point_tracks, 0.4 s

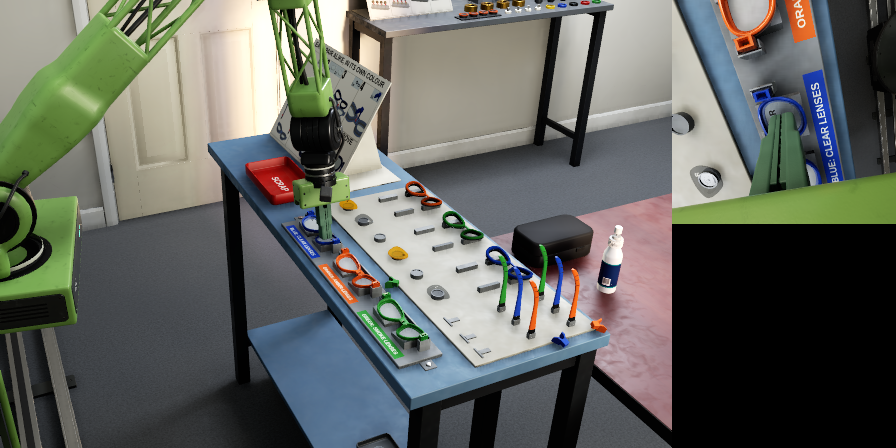R -22 36 1654, 8 94 33, -92 20 -35, 0. Base. Camera 1705, 1 -87 -49
0: (320.2, 186.0, 1.615)
1: (329.2, 238.8, 1.657)
2: (320.6, 240.7, 1.650)
base: (0.000, 0.000, 0.000)

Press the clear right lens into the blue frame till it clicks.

0: (320.3, 188.3, 1.617)
1: (329.3, 240.9, 1.660)
2: (320.8, 242.8, 1.653)
